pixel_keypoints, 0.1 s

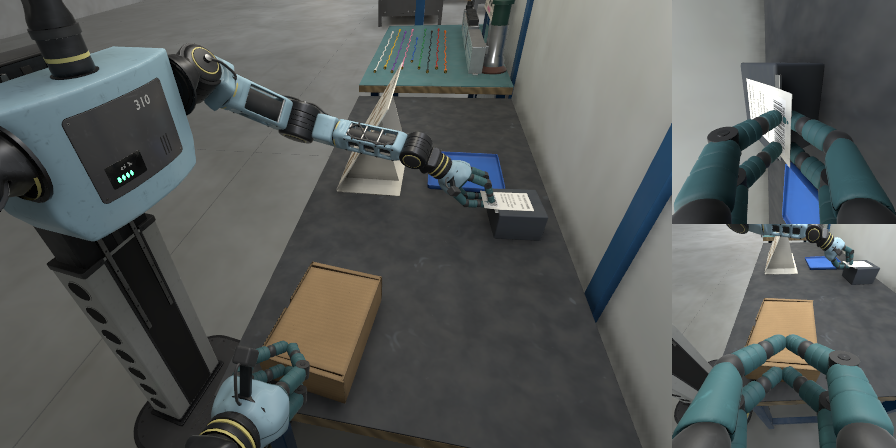R -70 188 515, 25 -22 94, 97 11 -23, 0, tips 19 -5 131, 19 8 131, -19 4 130, -19 -9 130. L 377 -68 951, 84 49 22, -51 61 60, 0, tips 18 6 132, 19 -10 131, -19 -9 132, -19 8 132. Base. Camera 1435, -6 -79 -62

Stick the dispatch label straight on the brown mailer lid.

R406798500440700501457706499t500501499i500497498m500496499r500503499 L611419496645459496650452496t500484491i500523487m500524486r500478487 B500500500
